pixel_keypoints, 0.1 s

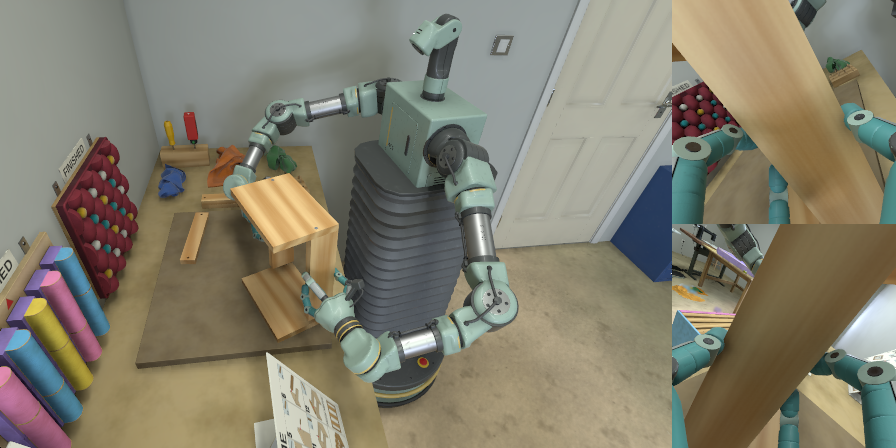R -176 11 1088, 56 54 -62, -82 29 -49, 61, tips 0 -59 146, 19 20 143, -21 19 143. L -55 136 944, -50 -57 65, 86 -25 44, 61, tips 0 60 146, 20 -20 144, -21 -19 143. Base. Camera 900, 6 -78 -63

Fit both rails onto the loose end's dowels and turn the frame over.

R418474501447501499427512506t500545491i504470494m501471493 L500637504489577501465590509t500455490i503529494m501528493 B500500500
